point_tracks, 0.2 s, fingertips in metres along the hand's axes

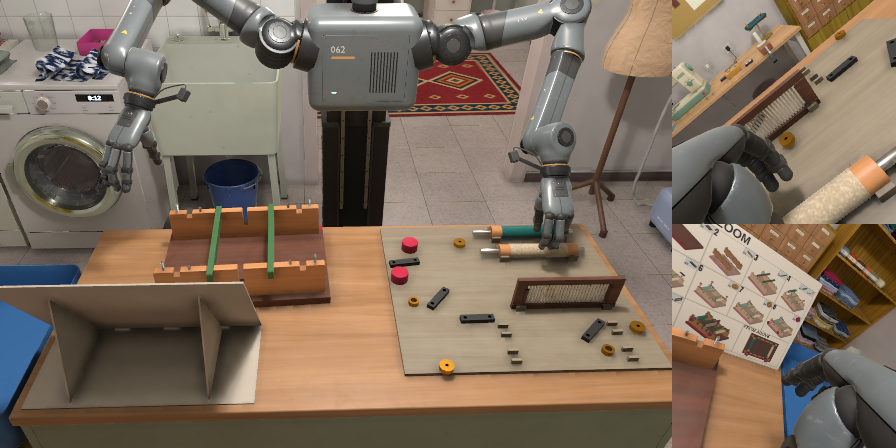R -427 -113 1176, -1 80 59, -39 54 -74, 96, tips 17 -13 122, 29 106 123, 6 107 125, -18 107 121. L 480 26 1258, -2 80 60, -3 -60 80, 48, tips 17 -15 124, 26 -79 125, 6 -79 125, -13 -40 67. Base. Camera 839, 1 -80 -60
0: (127.0, 120.7, 1.105)
1: (155.8, 159.1, 1.219)
2: (120.6, 184.3, 1.133)
3 thumb: (0.017, -0.013, 0.122)
4 index: (0.029, 0.106, 0.123)
5 middle: (0.006, 0.107, 0.125)
6 ring: (-0.018, 0.107, 0.121)
10: (554.6, 190.9, 1.186)
11: (536.5, 225.2, 1.286)
12: (546.2, 243.2, 1.231)
13 thumb: (0.017, -0.015, 0.124)
14 index: (0.026, -0.079, 0.125)
15 middle: (0.006, -0.079, 0.125)
16 ring: (-0.013, -0.040, 0.067)
base: (0.000, 0.000, 0.000)

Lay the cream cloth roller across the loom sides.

0: (127.1, 120.7, 1.105)
1: (155.8, 159.2, 1.219)
2: (120.7, 184.3, 1.133)
10: (552.6, 193.2, 1.192)
11: (535.3, 227.5, 1.290)
12: (544.9, 245.4, 1.236)
13 thumb: (0.017, -0.014, 0.124)
14 index: (0.027, -0.079, 0.125)
16 ring: (-0.013, -0.041, 0.066)
